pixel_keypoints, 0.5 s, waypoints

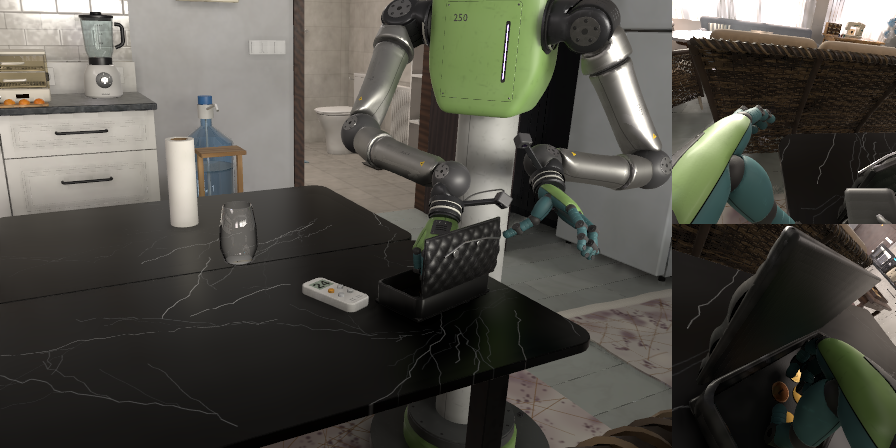R 194 127 1091, -4 97 22, -32 20 -93, 21, tips 17 22 107, 17 72 108, 6 44 71, -10 41 61, -22 39 56. L 370 37 1075, -53 81 -25, -59 -14 80, 96, tips 15 32 111, 21 -125 111, 4 -126 112, -12 -126 109, -30 -122 87. Camera 1223, 2 -95 -31

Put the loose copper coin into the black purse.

R611493495607583497602594492t500500500i500500500m500500502r500500503l500499504 L731451500677522498730538502t500500500i500500500m500500501r500500500l500500500
